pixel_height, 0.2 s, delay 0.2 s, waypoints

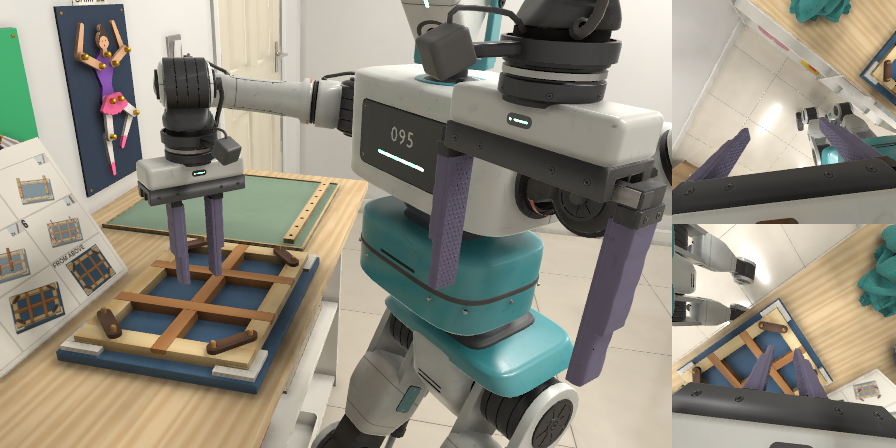R -181 371 648, -1 100 0, -81 -1 -59, 36. L 138 224 339, 0 100 0, -53 0 85, 128. Base. Camera 537, 1 41 91, 100 -3 0

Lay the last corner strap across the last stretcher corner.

R236264182500500499500 L504311313500500500500 B500500500
